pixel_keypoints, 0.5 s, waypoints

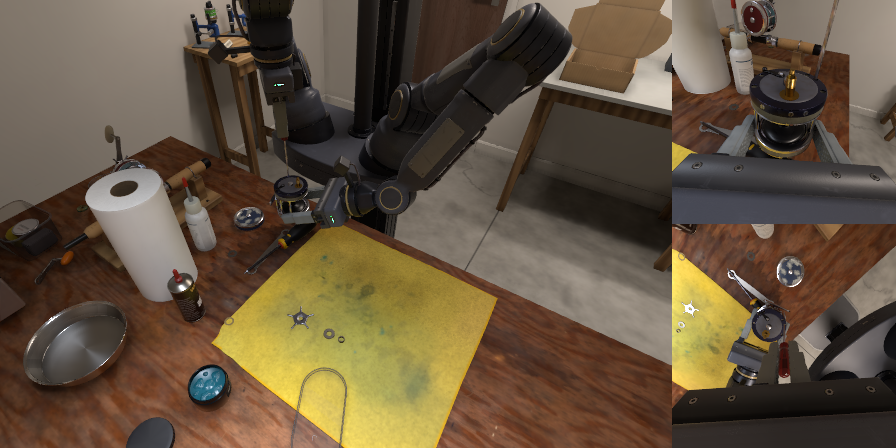R -103 -182 705, 1 73 69, -25 -66 70, 11. L -88 -38 800, -90 8 42, 27 -66 70, 69. Base. Camera 594, 0 -73 -69

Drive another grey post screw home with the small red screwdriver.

R437260506441359514450354496 L509464499464455494452490503 B500500500
